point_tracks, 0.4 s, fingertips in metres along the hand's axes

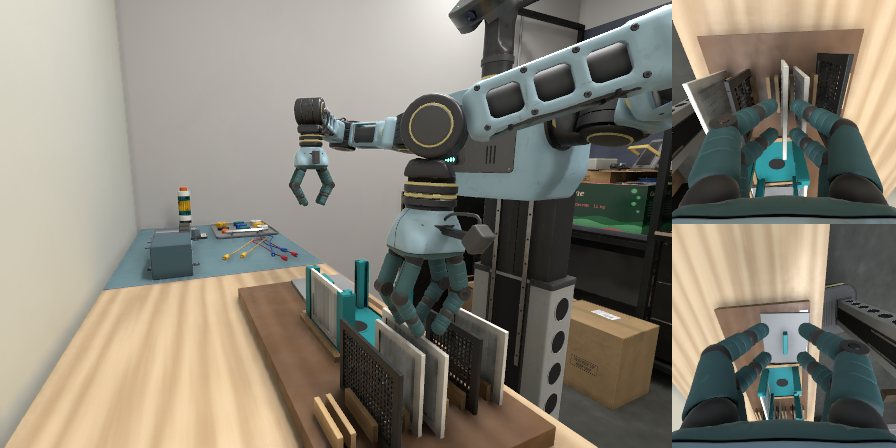R -63 -64 891, 0 99 16, 94 -6 33, 30, tips 19 -23 131, 19 23 131, -19 23 131, -19 -23 131. L 101 113 412, -5 99 15, -93 1 -36, 12, tips 19 14 131, 19 -14 131, -19 -14 131, -19 14 131. Base. Camera 1174, 0 -99 -17
0: (310.1, 151.7, 0.871)
1: (301.6, 199.0, 0.882)
2: (320.0, 198.3, 0.899)
3 thumb: (0.019, -0.023, 0.131)
4 index: (0.019, 0.023, 0.131)
5 middle: (-0.019, 0.023, 0.131)
6 ring: (-0.019, -0.023, 0.131)
10: (426.8, 218.2, 0.394)
11: (406.8, 318.1, 0.406)
12: (429.5, 315.1, 0.418)
13 thumb: (0.019, 0.014, 0.131)
14 index: (0.019, -0.014, 0.131)
15 middle: (-0.019, -0.014, 0.131)
16 ring: (-0.019, 0.014, 0.131)
base: (0.000, 0.000, 0.000)

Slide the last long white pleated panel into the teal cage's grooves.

0: (310.1, 151.7, 0.871)
1: (301.4, 199.0, 0.882)
2: (320.1, 198.3, 0.899)
10: (431.8, 230.7, 0.400)
11: (409.2, 328.8, 0.411)
12: (431.3, 326.3, 0.423)
13 thumb: (0.019, 0.015, 0.131)
